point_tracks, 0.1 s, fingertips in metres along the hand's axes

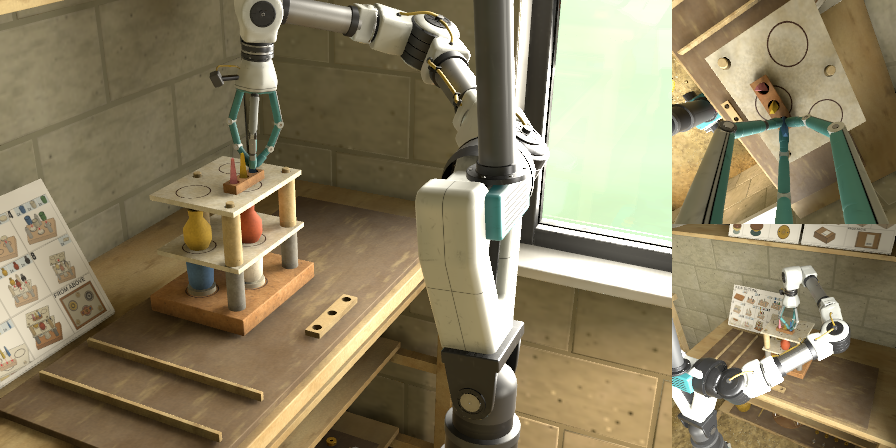R -160 -120 1706, -7 91 41, -2 -41 91, 3, tips 0 -8 199, 8 4 199, -6 3 199. Base. Camera 887, -2 -91 -41
0: (254.5, 100.6, 1.657)
1: (251.8, 162.7, 1.696)
2: (252.6, 158.6, 1.717)
3 thumb: (0.000, -0.008, 0.199)
4 index: (0.008, 0.004, 0.199)
5 middle: (-0.006, 0.003, 0.199)
base: (0.000, 0.000, 0.000)

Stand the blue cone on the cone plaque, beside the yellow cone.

0: (255.0, 103.4, 1.660)
1: (252.3, 165.1, 1.700)
2: (253.0, 161.5, 1.718)
3 thumb: (0.000, -0.002, 0.197)
4 index: (0.000, 0.000, 0.196)
5 middle: (0.002, -0.001, 0.196)
